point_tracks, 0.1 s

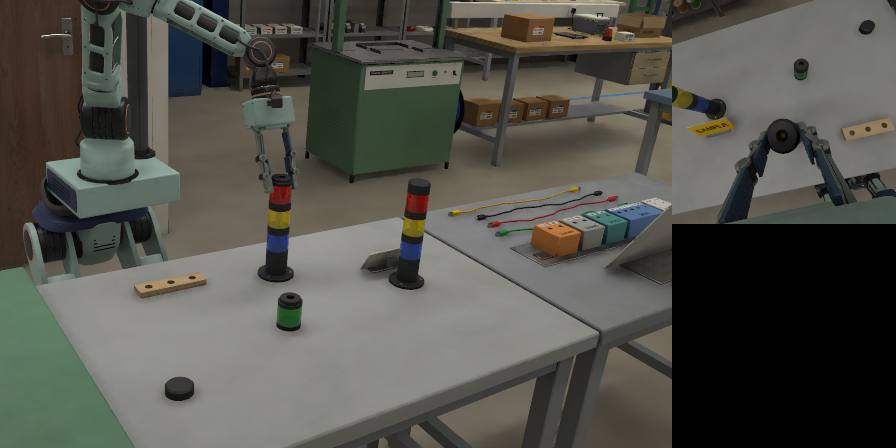R -123 -93 1651, 16 99 6, -82 16 -55, 48. Camera 787, 8 -92 -39
0: (270.3, 126.5, 1.644)
1: (292.2, 178.7, 1.670)
2: (265.6, 182.8, 1.632)

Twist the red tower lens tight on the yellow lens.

0: (273.8, 127.2, 1.649)
1: (291.9, 180.5, 1.667)
2: (266.8, 182.8, 1.642)
